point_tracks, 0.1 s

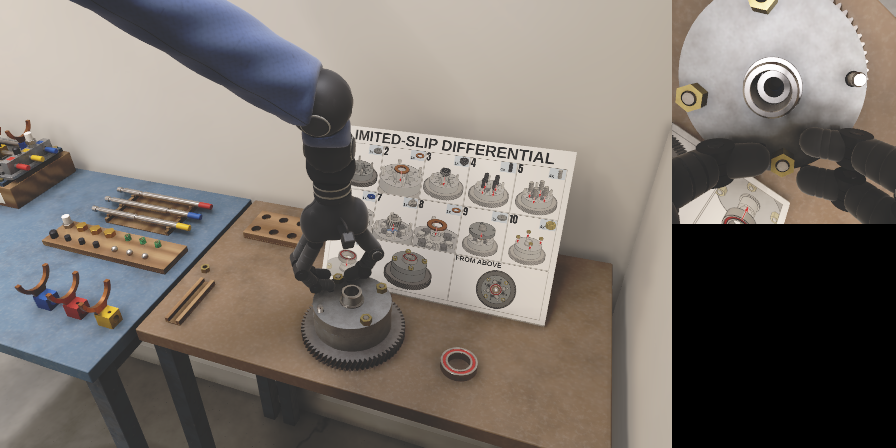R 5 101 990, 5 82 57, -97 18 -16, 19, tips 0 -22 159, 15 20 160, -15 20 160. Base. Camera 1524, -6 -82 -57
0: (333.9, 224.6, 0.921)
1: (348.6, 278.2, 0.993)
2: (326.8, 282.5, 0.987)
3: (0.000, -0.022, 0.159)
4: (0.015, 0.020, 0.160)
5: (-0.015, 0.020, 0.160)
base: (0.000, 0.000, 0.000)

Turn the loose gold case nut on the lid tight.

0: (333.9, 224.5, 0.922)
1: (348.2, 278.1, 0.993)
2: (327.1, 282.3, 0.987)
3: (0.000, -0.019, 0.159)
4: (0.015, 0.018, 0.160)
5: (-0.015, 0.018, 0.160)
